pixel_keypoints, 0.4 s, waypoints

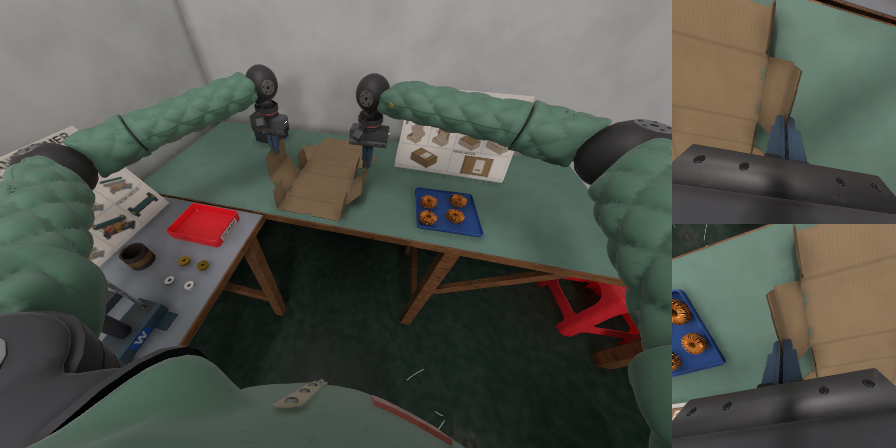R 100 -198 734, 2 67 74, -97 -17 19, 2. L -214 -260 789, -2 66 75, -97 -20 15, 2. Base. Camera 551, 0 -67 -75

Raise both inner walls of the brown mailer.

R521347498525403497511400501 L442333481443385485455388480 B500500500
